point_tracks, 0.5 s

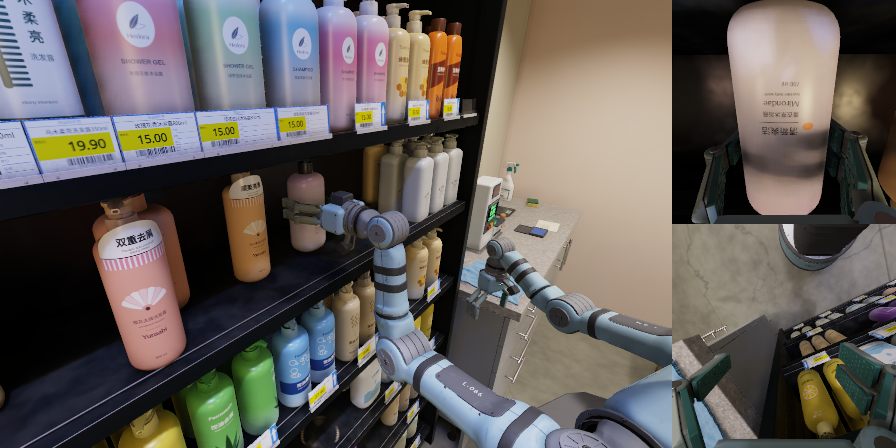R 498 286 1046, 1 92 38, -93 15 -34, 120. L -74 -47 730, -73 -25 63, -68 29 -68, 82. Camera 1598, -1 -92 -39
0: (492.9, 278.8, 1.000)
1: (502.3, 305.0, 1.069)
2: (469.6, 315.3, 1.022)
10: (341.9, 214.6, 0.655)
11: (285.5, 208.0, 0.696)
12: (318.6, 197.1, 0.764)

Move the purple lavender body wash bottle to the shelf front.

0: (493.4, 278.9, 0.999)
1: (502.7, 305.0, 1.068)
2: (469.9, 315.3, 1.021)
10: (342.5, 209.7, 0.649)
11: (287.2, 202.6, 0.693)
12: (317.6, 193.0, 0.756)
